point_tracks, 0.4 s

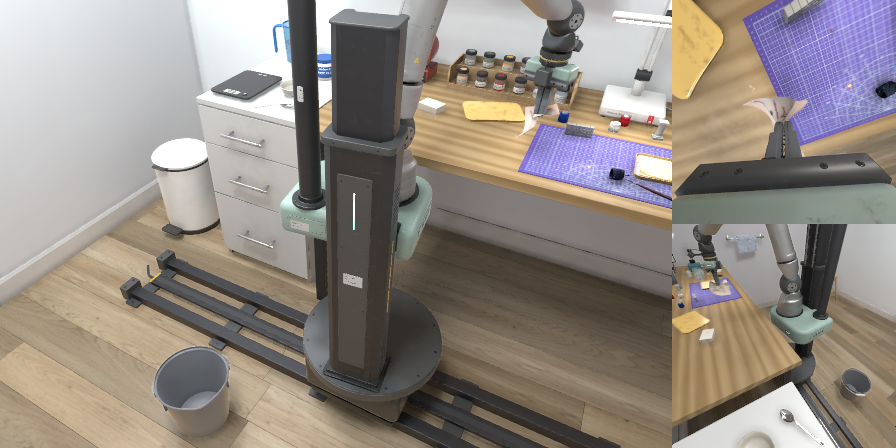R 515 -287 1216, 1 79 61, 68 45 -58, 2. Camera 1389, -1 -79 -61
0: (552.1, 61.9, 1.143)
1: (535.3, 107.9, 1.223)
2: (543.4, 110.6, 1.210)

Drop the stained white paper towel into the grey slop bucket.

0: (529.4, 53.3, 1.191)
1: (513.9, 98.2, 1.271)
2: (522.9, 100.5, 1.259)
